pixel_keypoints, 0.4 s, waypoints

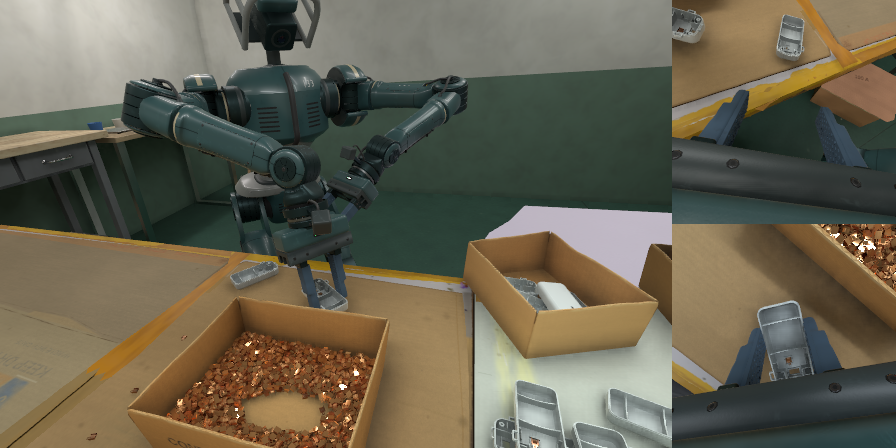R -13 115 524, 22 96 18, -84 28 -47, 40. L -25 -4 708, -62 77 -14, -57 -32 76, 70. Camera 362, -7 -91 -42

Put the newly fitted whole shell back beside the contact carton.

R474512467501613467492623493 L520433498477487499499506499
